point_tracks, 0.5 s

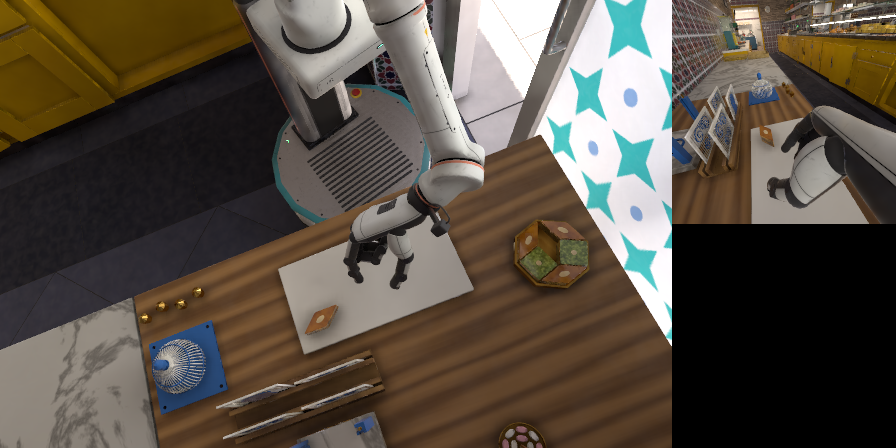R 84 112 926, 4 83 55, -96 -12 24, 32, tips 21 29 176, 21 105 178, 9 61 105, -14 57 94, -30 55 85. Base. Camera 1011, -18 -32 -93
0: (376.6, 229.4, 0.860)
1: (388.3, 279.0, 0.920)
2: (363.4, 275.3, 0.933)
3: (0.021, 0.029, 0.176)
4: (0.021, 0.105, 0.178)
5: (0.009, 0.061, 0.105)
6: (-0.014, 0.057, 0.094)
7: (-0.030, 0.055, 0.085)
base: (0.000, 0.000, 0.000)

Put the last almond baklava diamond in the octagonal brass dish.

0: (330.3, 256.3, 0.879)
1: (335.1, 304.4, 0.940)
2: (313.3, 294.7, 0.956)
3: (0.021, 0.030, 0.176)
4: (0.021, 0.104, 0.178)
5: (0.009, 0.062, 0.105)
